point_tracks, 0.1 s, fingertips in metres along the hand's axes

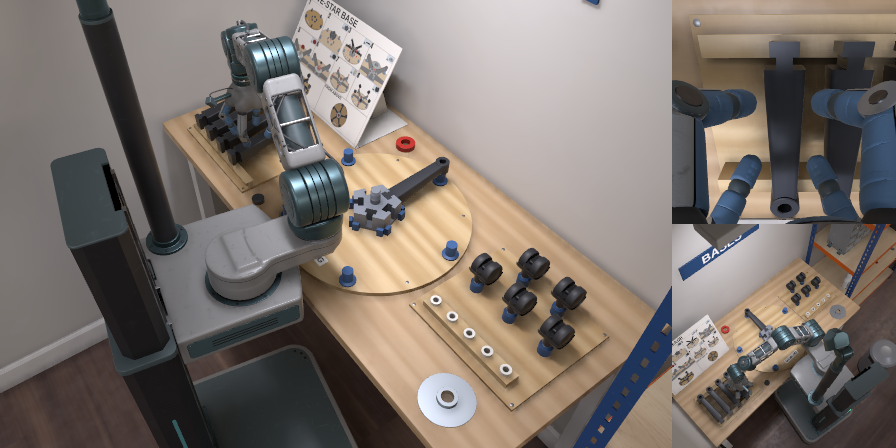R -224 -247 1664, 2 68 73, 18 -72 67, 69, tips 0 -44 157, 44 0 158, 0 44 157, -43 0 157. Base. Camera 1130, -1 -68 -73
0: (245.0, 92.3, 1.576)
1: (245.9, 140.6, 1.634)
2: (254.8, 119.7, 1.694)
3 thumb: (0.000, -0.044, 0.157)
4 index: (0.044, 0.000, 0.158)
5 middle: (0.000, 0.044, 0.157)
6 ring: (-0.043, 0.000, 0.157)
base: (0.000, 0.000, 0.000)

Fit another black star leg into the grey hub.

0: (245.7, 94.3, 1.581)
1: (246.6, 142.4, 1.639)
2: (255.4, 121.5, 1.698)
6 ring: (-0.044, 0.000, 0.158)
